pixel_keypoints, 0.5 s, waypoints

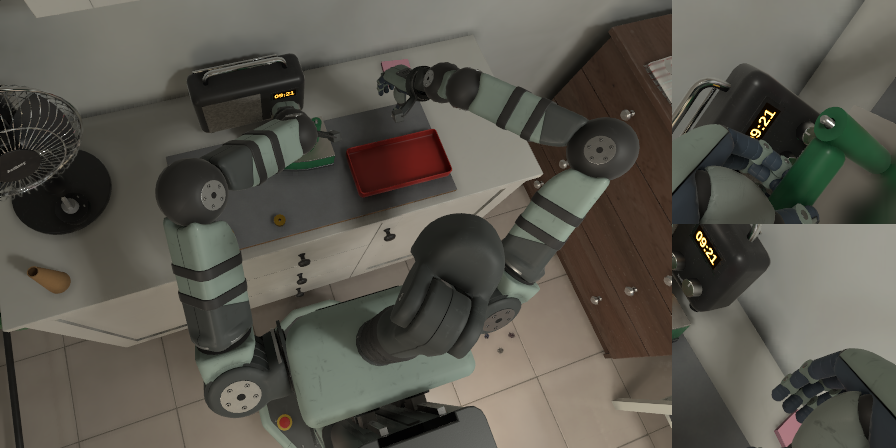R 118 -272 996, -9 31 95, -50 -84 23, 40, tips 13 13 104, 18 66 105, 3 66 105, -10 67 102. L -100 -207 1014, -9 33 94, 19 93 -31, 17, tips 14 -26 104, 18 -56 105, 4 -55 105, -11 -54 102. Base. Camera 1016, 10 -32 -94

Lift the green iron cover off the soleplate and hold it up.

R564262500560332499544296500t500500500i500500500m500500500r500500500 L455281423456342434454328430t502472487i499520493m500509497r501505498
